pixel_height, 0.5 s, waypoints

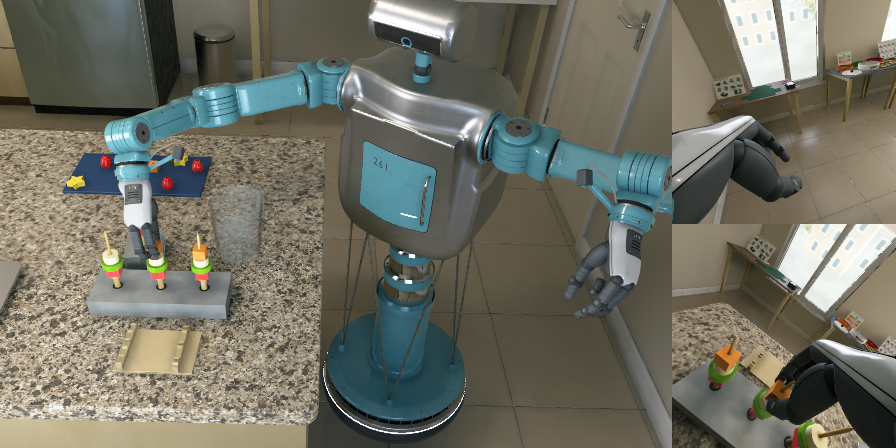R -330 840 977, 14 99 0, 3 0 -100, 19, tips 15 28 124, 21 63 125, 4 62 126. L 398 700 712, -49 87 -6, -12 0 99, 14, tips 15 -27 124, 15 -67 125, 7 -44 74. Base. Camera 991, 2 62 79, 100 -4 0

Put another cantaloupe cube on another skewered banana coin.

R154248144499500499486t500506499i501496500m500497499 L576300291499501501501t500500500i500501500m500500500 B500499500
